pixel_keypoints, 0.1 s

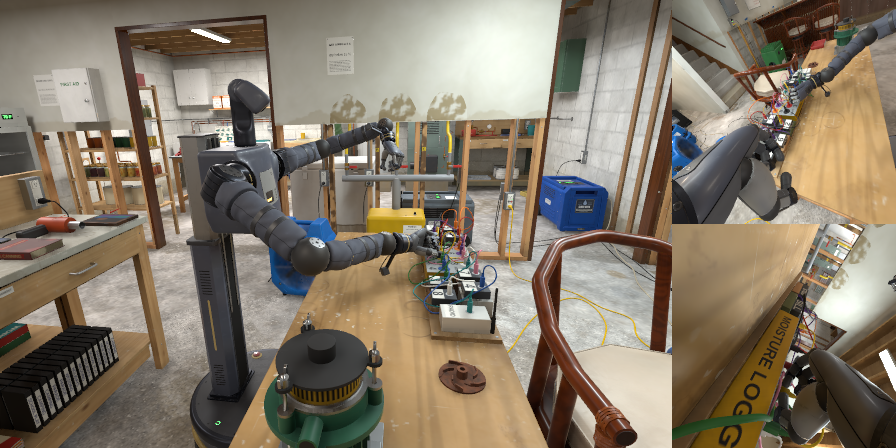R 354 92 1211, 95 27 -13, 22 -33 92, 0, tips 18 36 106, 19 57 108, 6 44 68, -10 42 60, -21 40 54. L 216 -219 1565, -21 97 15, -51 -24 82, 8, tips 18 -30 106, 18 -64 108, 6 -43 74, -10 -40 66, -22 -39 59. Base. Camera 532, -3 -95 -30

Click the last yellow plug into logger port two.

R565510495601528491601523498t500493502i499507500m500500506r500499506l499499502 L556380500549421497551422503t500500501i500500500m500500500r500500499l500500500 B500500500
